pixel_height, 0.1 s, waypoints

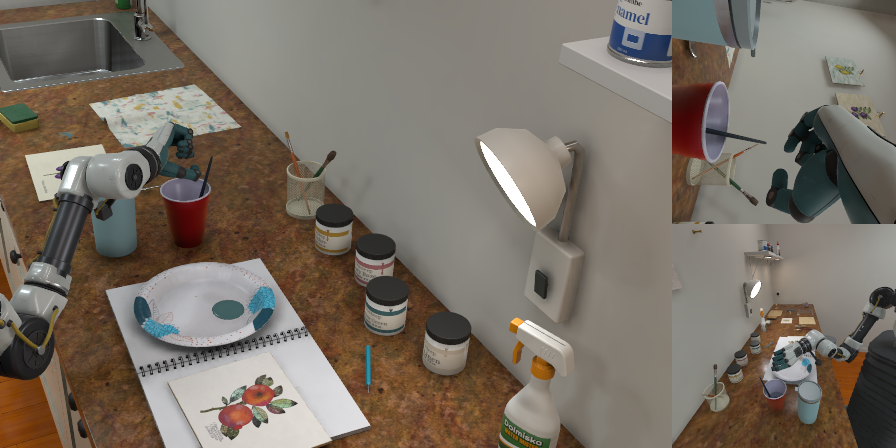R -221 764 1449, 77 43 46, -35 -32 88, 11, tips 18 29 107, 18 65 108, 7 44 74, -10 40 66, -22 39 60. Camera 959, 2 52 85, 100 -4 0

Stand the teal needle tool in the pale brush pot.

R204167192504509509501t500500500i500501500m500500500r500500500l501500499
